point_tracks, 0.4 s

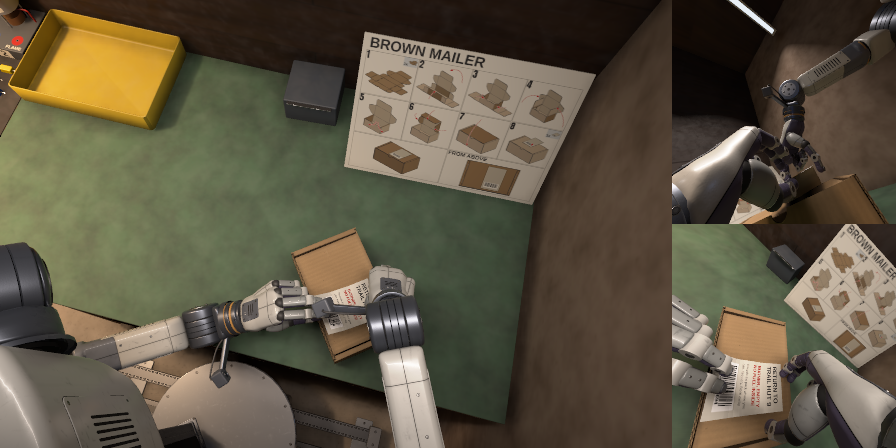R 71 147 884, -5 52 85, 14 -84 52, 62, tips 15 9 124, 23 86 126, 6 86 126, -10 40 66, -21 39 59. L -28 157 865, 96 1 30, -27 44 86, 20, tips 17 -29 124, 24 -65 126, 6 -65 125, -10 -40 66, -22 -39 59. Base. Camera 1871, 1 -33 -94
0: (382.4, 276.0, 0.781)
1: (371.6, 325.4, 0.863)
2: (376.1, 283.6, 0.905)
3: (0.015, 0.009, 0.124)
4: (0.023, 0.086, 0.126)
5: (0.006, 0.086, 0.126)
6: (-0.010, 0.040, 0.066)
7: (-0.021, 0.039, 0.059)
10: (251.1, 314.6, 0.829)
11: (316.3, 314.5, 0.882)
12: (321.8, 308.1, 0.847)
13: (0.017, -0.029, 0.124)
14: (0.024, -0.065, 0.126)
15: (0.006, -0.065, 0.125)
16: (-0.010, -0.040, 0.066)
17: (-0.022, -0.039, 0.059)
base: (0.000, 0.000, 0.000)

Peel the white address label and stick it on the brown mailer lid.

0: (383.0, 276.8, 0.791)
1: (372.1, 327.9, 0.869)
2: (376.7, 285.7, 0.915)
4: (0.023, 0.087, 0.126)
5: (0.006, 0.089, 0.127)
10: (252.3, 313.8, 0.830)
11: (317.1, 314.0, 0.884)
12: (323.0, 307.2, 0.848)
13: (0.015, -0.028, 0.125)
16: (-0.010, -0.040, 0.065)
17: (-0.021, -0.039, 0.059)
